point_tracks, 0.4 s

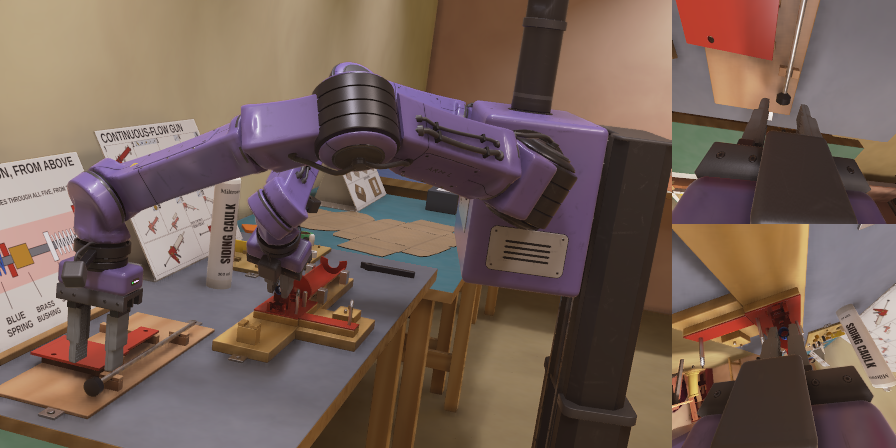R -94 104 1456, -4 61 79, -92 -33 22, 15. L -308 168 1103, -12 97 21, 95 17 -25, 41. Base. Camera 492, 12 -97 -21
0: (278.0, 242.2, 1.361)
1: (288.6, 288.1, 1.452)
2: (269.9, 280.9, 1.460)
10: (100.5, 264.0, 1.078)
11: (116.3, 358.8, 1.096)
12: (74.2, 348.9, 1.111)
base: (0.000, 0.000, 0.000)

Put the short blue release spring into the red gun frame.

0: (276.8, 252.8, 1.365)
1: (286.4, 297.5, 1.456)
2: (269.7, 291.1, 1.463)
10: (100.6, 264.0, 1.078)
11: (116.3, 358.8, 1.096)
12: (74.2, 348.9, 1.111)
